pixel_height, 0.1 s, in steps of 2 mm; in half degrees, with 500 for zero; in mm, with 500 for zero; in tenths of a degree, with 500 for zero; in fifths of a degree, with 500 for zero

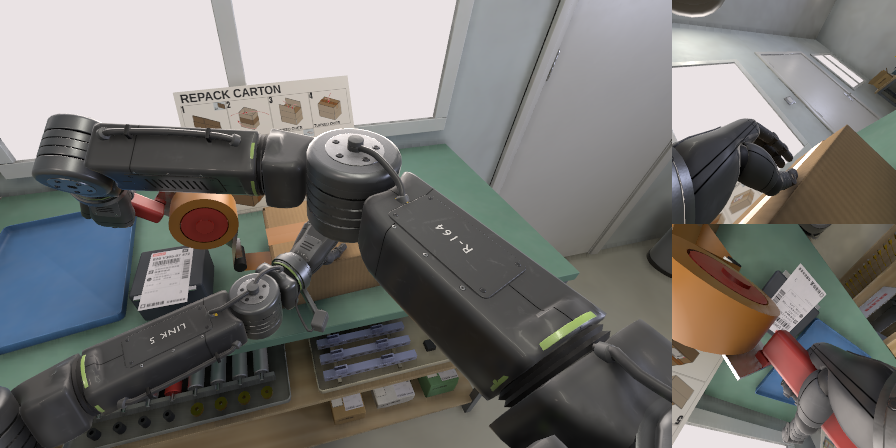R -339 319 437, -31 29 91, -22 91 -36, 6, tips -13 8 100, 19 27 70, 4 26 68, -7 22 66, -16 25 65. L 15 408 415, 45 61 65, -34 79 -50, 10, tips 13 -30 103, 18 -52 105, 3 -53 105, -11 -53 102, -23 -55 92. Base. Head -26 41. Camera 1350, 0 66 75, 100 0 0

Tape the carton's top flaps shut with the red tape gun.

R121164542496501501497t499502500i501498494m500500494r500501493l503500495 L342243466500500501534t493534500i500500500m500500500r500500500l501500500 B500500500
